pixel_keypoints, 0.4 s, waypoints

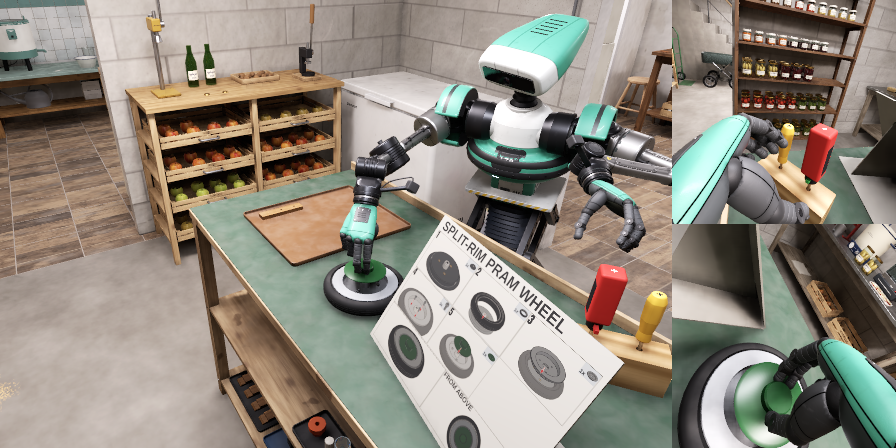R 68 92 1121, 1 88 48, -28 46 -84, 33, tips 15 21 125, 24 69 126, 6 69 125, -10 43 56, -22 41 51. L 525 25 954, -49 84 -22, -60 -14 79, 68, tips 15 -5 125, 21 -88 126, 4 -88 125, -13 -89 122, -27 -87 110. Base. Camera 1523, 0 -88 -48

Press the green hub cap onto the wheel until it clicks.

R529494502530555496526567507t502519496i499489497m500492497r500500500l501499501 L783443500741512498783522503t500500500i500500500r500500500l499496499 B500500500
